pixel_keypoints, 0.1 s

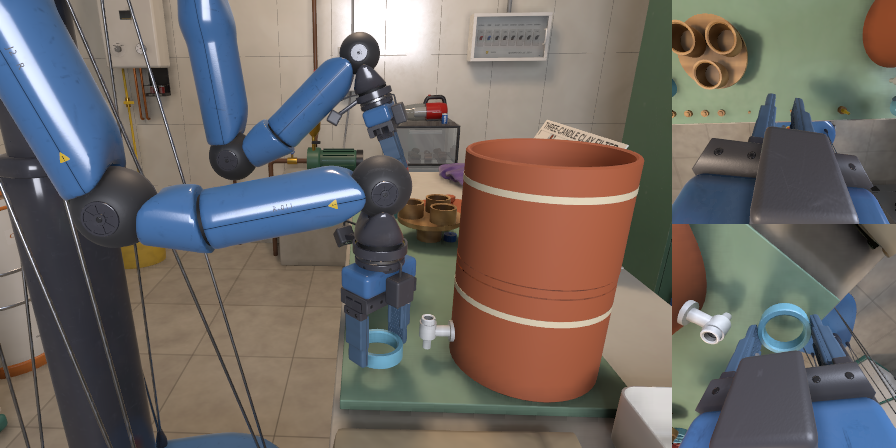R 59 165 635, 2 94 34, -75 24 -62, 67. L 123 -115 911, 35 90 25, -25 35 -90, 24. Base. Camera 1223, -1 -94 -33

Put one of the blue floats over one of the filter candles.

R547509491565617488524647493 L541325500 B500500500
